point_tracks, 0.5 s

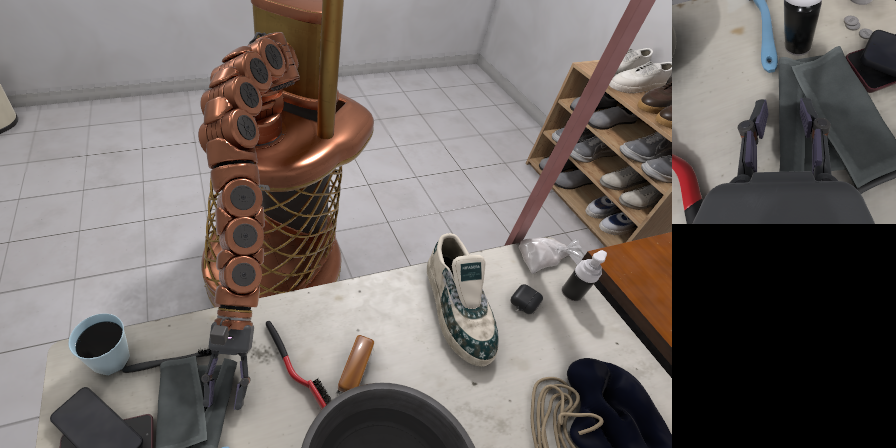R -201 314 812, -9 98 -16, -100 -10 -1, 43. Camera 838, 7 -69 -72
0: (231.7, 329.7, 0.832)
1: (240.4, 399.5, 0.813)
2: (205.4, 396.2, 0.812)

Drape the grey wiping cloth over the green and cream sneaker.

0: (231.8, 329.6, 0.833)
1: (233.8, 398.4, 0.815)
2: (213.2, 396.5, 0.815)
